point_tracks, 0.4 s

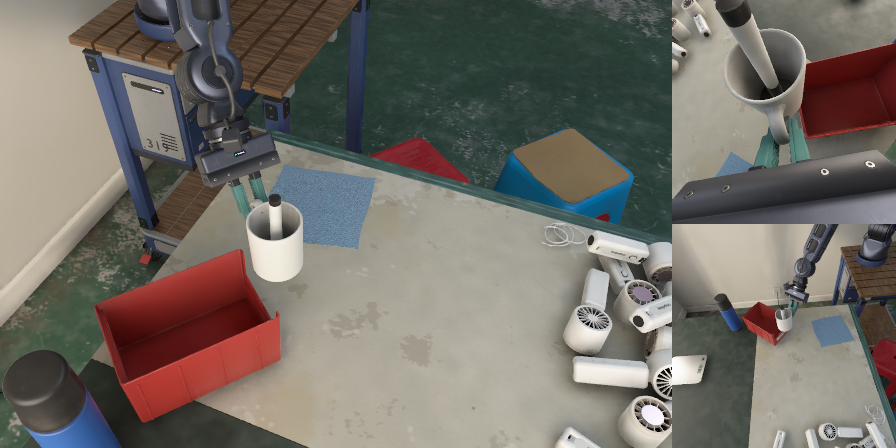R -118 -7 934, 28 92 26, -87 36 -34, 14. Camera 873, 1 -68 -73
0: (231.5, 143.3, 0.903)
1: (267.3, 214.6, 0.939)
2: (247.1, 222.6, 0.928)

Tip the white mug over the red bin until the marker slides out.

0: (182.7, 161.5, 0.873)
1: (215.6, 237.2, 0.905)
2: (202.7, 241.9, 0.899)
